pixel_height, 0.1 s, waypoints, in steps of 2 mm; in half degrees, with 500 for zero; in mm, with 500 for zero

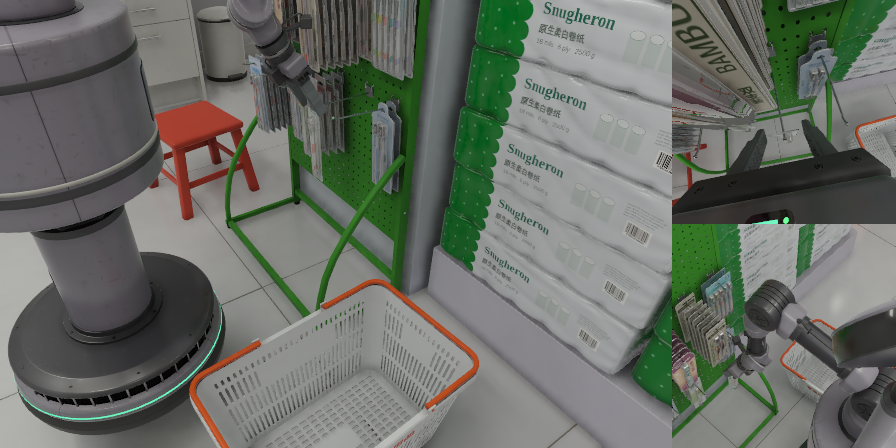R -56 435 1058, 41 87 28, 56 0 -83, 60. Camera 1023, 0 59 81, 100 0 0

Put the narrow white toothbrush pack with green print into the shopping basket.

R311104294500500500483
